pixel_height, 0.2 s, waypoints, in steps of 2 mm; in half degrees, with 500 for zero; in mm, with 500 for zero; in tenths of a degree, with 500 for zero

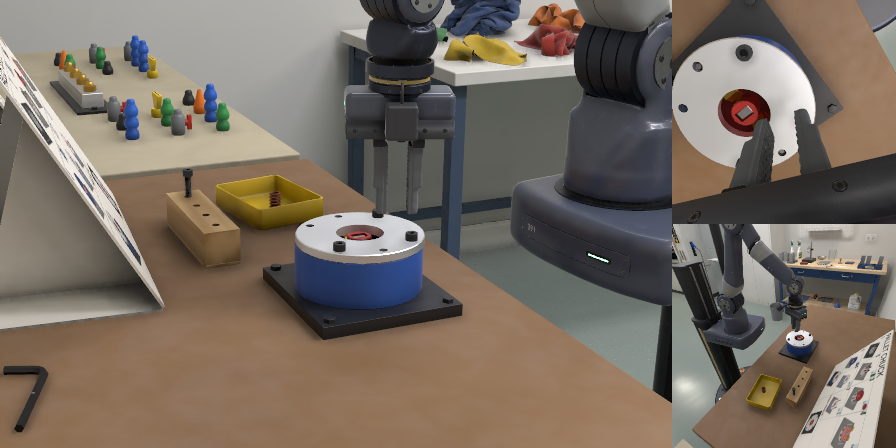R 66 356 1108, 0 100 0, 100 0 2, 21. Base. Camera 1329, 0 33 95, 100 0 0

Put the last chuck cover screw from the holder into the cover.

R334180489501441501500 B501501500
